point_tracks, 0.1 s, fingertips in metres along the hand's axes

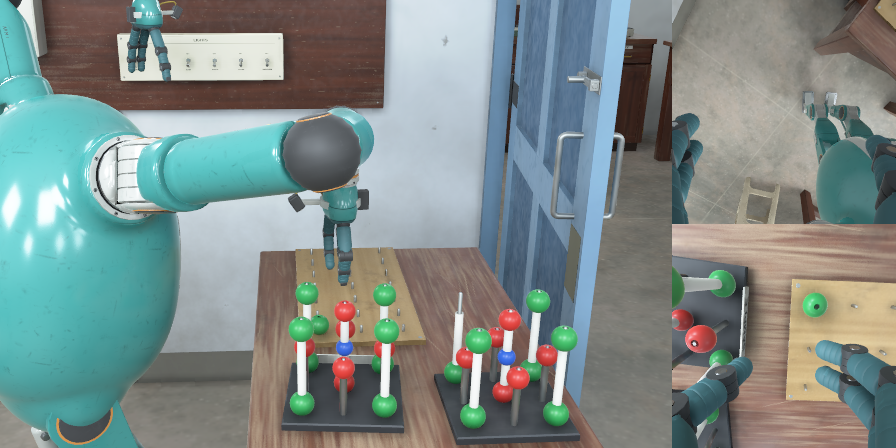R 7 72 1314, 0 94 33, -16 -33 93, 50, tips 0 -34 145, 12 33 146, -12 33 147. L -398 -332 1705, 0 94 34, 61 27 -74, 126, tips 0 75 145, 12 -74 147, -12 -74 147. Base. Camera 657, 1 -94 -34
0: (339.2, 197.7, 1.274)
1: (342.4, 274.9, 1.281)
2: (335.7, 258.9, 1.346)
3 thumb: (0.000, -0.034, 0.145)
4 index: (0.012, 0.033, 0.146)
5 middle: (-0.012, 0.033, 0.147)
10: (145.5, 11.0, 1.664)
11: (165.2, 73.0, 1.650)
12: (135.4, 64.4, 1.759)
13 thumb: (0.000, 0.075, 0.145)
14 index: (0.012, -0.074, 0.147)
15 middle: (-0.012, -0.074, 0.147)
base: (0.000, 0.000, 0.000)

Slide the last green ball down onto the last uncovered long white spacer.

0: (327.4, 216.0, 1.310)
1: (330.5, 291.0, 1.318)
2: (324.5, 274.4, 1.383)
3 thumb: (0.000, -0.033, 0.145)
4 index: (0.012, 0.032, 0.146)
5 middle: (-0.012, 0.032, 0.147)
10: (145.5, 11.0, 1.664)
11: (165.2, 72.9, 1.650)
12: (135.5, 64.5, 1.759)
